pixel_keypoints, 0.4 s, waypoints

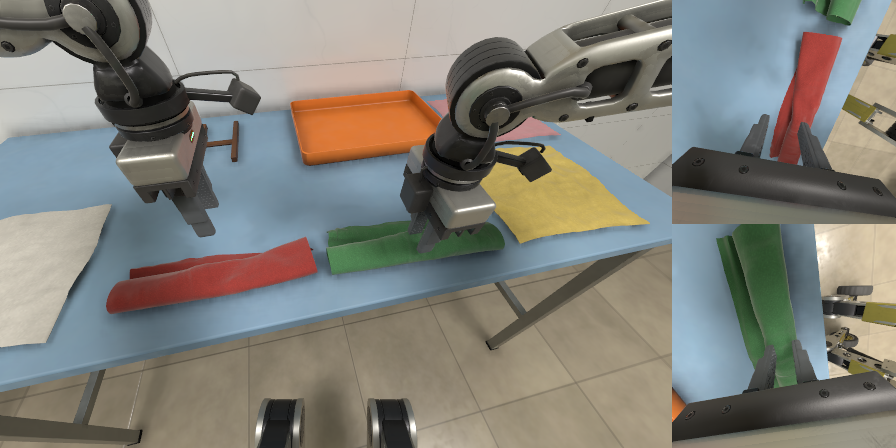R 124 17 379, -1 62 79, 22 77 -60, 23. L -169 -14 337, 0 67 75, 22 73 -65, 41. Base. Head 0 49. Camera 344, 0 -66 -75

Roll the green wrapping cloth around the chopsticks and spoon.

R612448515577515512588546526 L325353499368508500373460500 B500500500 E499500
